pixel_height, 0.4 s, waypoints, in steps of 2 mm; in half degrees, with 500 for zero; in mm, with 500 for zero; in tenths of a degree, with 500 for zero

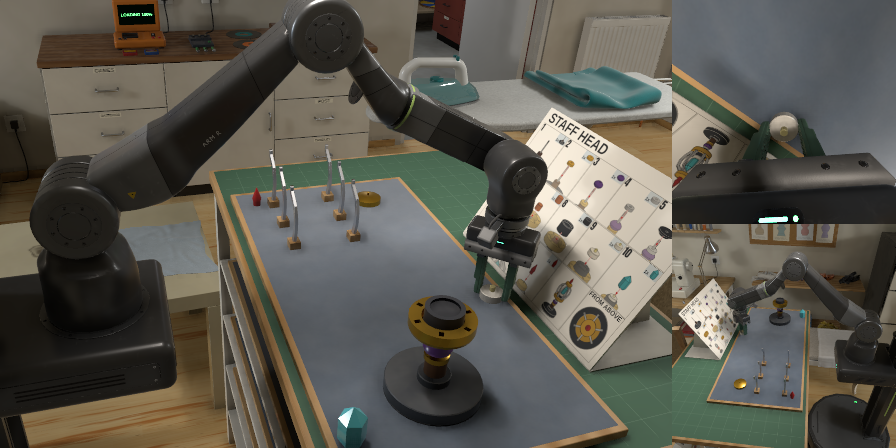R 297 645 918, 0 100 0, -89 0 46, 37. Base. Camera 1539, 2 50 87, 100 -4 0

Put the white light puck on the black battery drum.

R495265473500500500463 B500500500
